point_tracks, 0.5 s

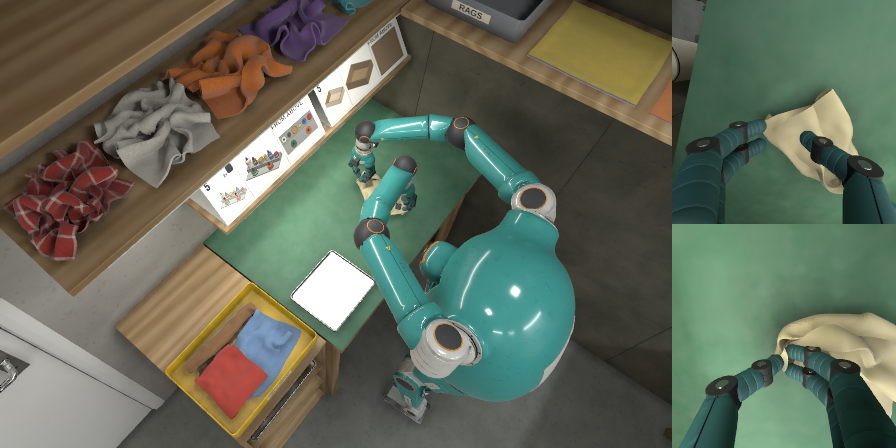R 90 -176 1713, -2 51 86, 81 52 -29, 0, tips 0 -9 144, 12 10 146, -12 8 145. L 210 -69 1611, 3 42 91, -98 -18 11, 36, tips 0 26 145, 12 -27 146, -12 -27 146. Base. Camera 1422, 1 -51 -86
0: (362.3, 153.7, 1.610)
1: (357.6, 173.3, 1.716)
2: (362.2, 176.0, 1.710)
3: (0.000, -0.009, 0.144)
4: (0.012, 0.010, 0.146)
5: (-0.012, 0.008, 0.145)
10: (399.9, 185.4, 1.502)
11: (388.3, 201.2, 1.614)
12: (404.5, 204.1, 1.608)
13: (0.000, 0.026, 0.145)
14: (0.012, -0.027, 0.146)
15: (-0.012, -0.027, 0.146)
base: (0.000, 0.000, 0.000)

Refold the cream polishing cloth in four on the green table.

3: (0.000, 0.005, 0.137)
4: (0.012, -0.001, 0.141)
5: (-0.012, -0.001, 0.141)
10: (397.4, 183.1, 1.523)
11: (386.1, 202.1, 1.630)
12: (401.5, 200.2, 1.632)
13: (0.000, 0.024, 0.145)
14: (0.012, -0.024, 0.146)
15: (-0.012, -0.025, 0.146)
